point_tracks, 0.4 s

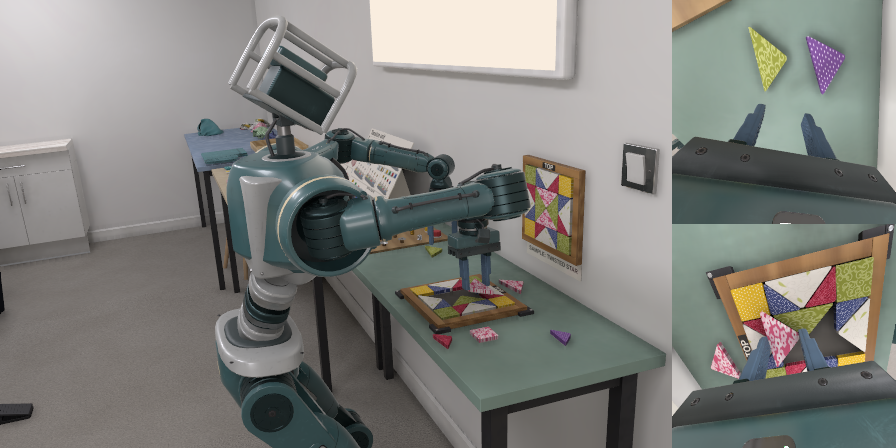R 326 136 1438, 10 97 22, -95 16 -26, 41. L 298 45 1723, 7 95 29, 95 2 -30, 52. Base. Camera 628, -8 -95 -29
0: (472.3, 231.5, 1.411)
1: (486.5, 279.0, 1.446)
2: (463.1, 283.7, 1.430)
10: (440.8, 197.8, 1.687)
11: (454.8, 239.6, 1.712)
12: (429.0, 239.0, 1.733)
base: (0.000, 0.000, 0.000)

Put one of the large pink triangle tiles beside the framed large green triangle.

0: (464.9, 233.8, 1.426)
1: (477.3, 281.0, 1.460)
2: (457.0, 284.9, 1.447)
10: (433.1, 198.5, 1.755)
11: (446.2, 237.3, 1.792)
12: (421.9, 239.6, 1.788)
